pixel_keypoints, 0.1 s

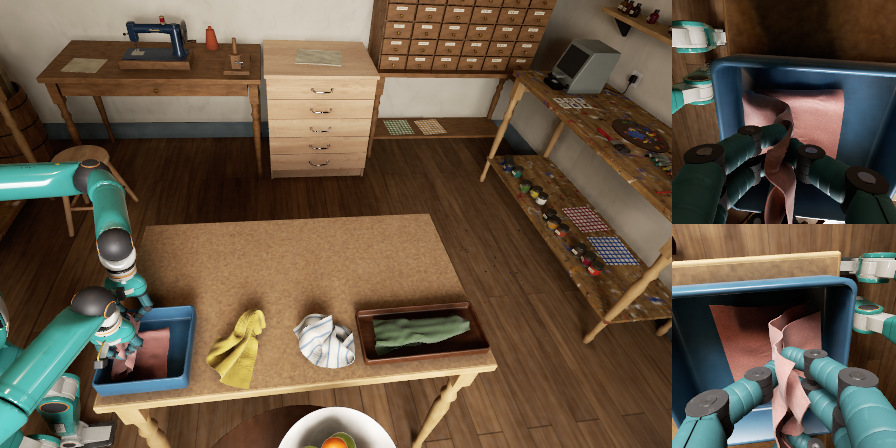R -501 299 936, -16 62 77, -98 -2 -19, 0, tips 0 -7 147, 12 6 147, -12 4 147. L -513 236 1001, -12 82 56, 98 1 20, 0, tips 0 5 143, 12 -6 145, -12 -6 145. Base. Camera 1000, 7 -72 -69

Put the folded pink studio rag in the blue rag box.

R285659512298689509289690507t500525486i500483491m500482490 L299589511307641509295640506t500485492i500513494m500513494
